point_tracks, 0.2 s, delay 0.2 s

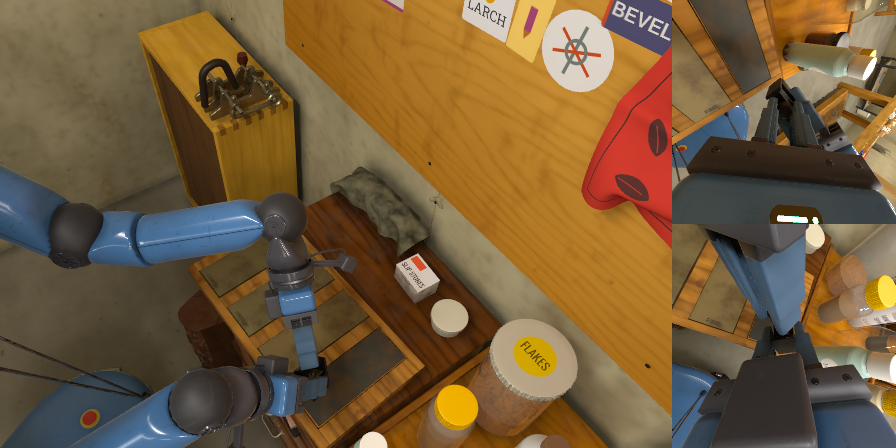R -41 249 831, 55 15 82, 83 2 -56, 30. L -44 204 826, 15 95 27, 15 25 -96, 21. Camera 946, 2 -61 -79
0: (257.3, 390.9, 0.732)
1: (296.1, 379.9, 0.845)
2: (321.7, 385.8, 0.817)
10: (293.1, 283.4, 0.794)
11: (307.8, 361.1, 0.807)
12: (305.2, 348.4, 0.846)

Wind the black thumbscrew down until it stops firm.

0: (256.9, 391.6, 0.732)
1: (303.3, 382.2, 0.836)
2: (313.6, 384.6, 0.825)
10: (292.7, 282.8, 0.795)
11: (307.1, 362.3, 0.802)
12: (306.1, 346.2, 0.851)
